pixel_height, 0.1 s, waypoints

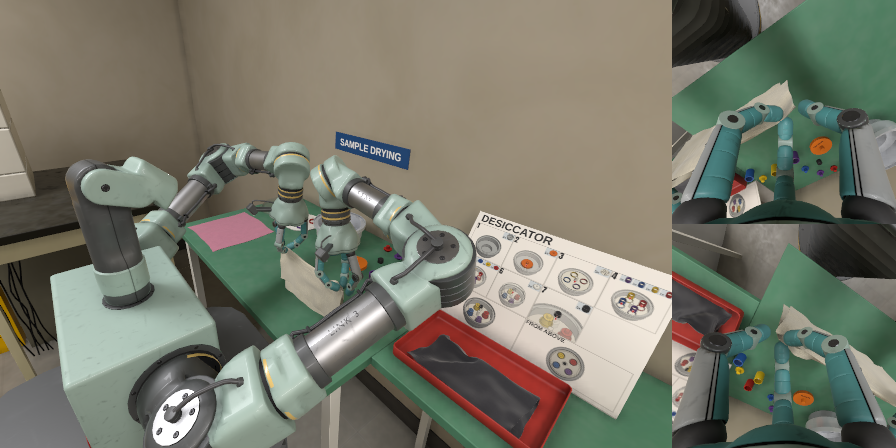R 23 438 592, 9 99 -11, -65 14 75, 12, tips 0 -26 147, 10 3 142, -6 1 143. L -115 437 752, -9 99 11, -64 -14 75, 12, tips 0 27 147, 11 -4 142, -5 0 141. Base. Camera 616, 1 44 90, 100 -3 0

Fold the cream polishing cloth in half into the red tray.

R340284179500500500488t500500500i494499497m507499496 L287246178500500500488t500500500i493501497m507502496 B500495500
